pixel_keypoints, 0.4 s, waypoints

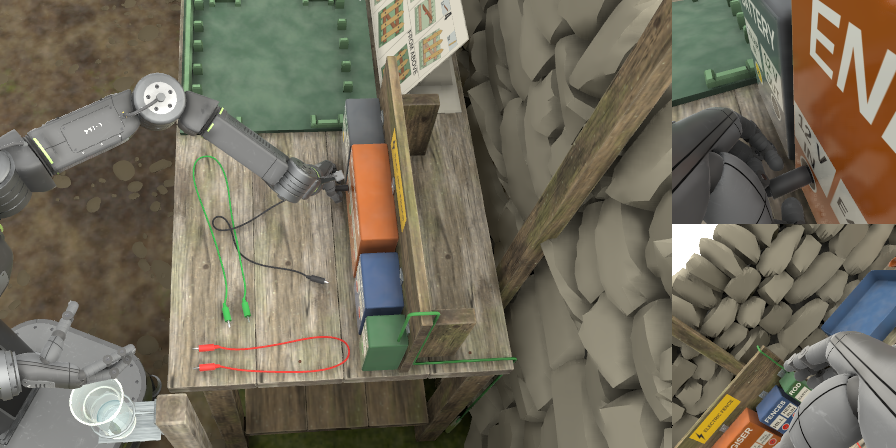R -328 147 1012, 52 -67 53, 79 61 0, 81, tips 13 -10 103, 18 89 104, 3 90 105, -11 90 102, -24 88 86. L 10 -74 1593, 50 52 70, 7 78 -62, 14, tips 13 -21 90, 14 -59 92, 5 -37 60, -9 -35 52, -18 -34 47. Base. Camera 1436, 6 -46 -89

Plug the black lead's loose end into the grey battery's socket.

R202758500237623500293689500 L454414454483475456484451458t501500500i500500500m500500501r500500503l500500501 B500500500
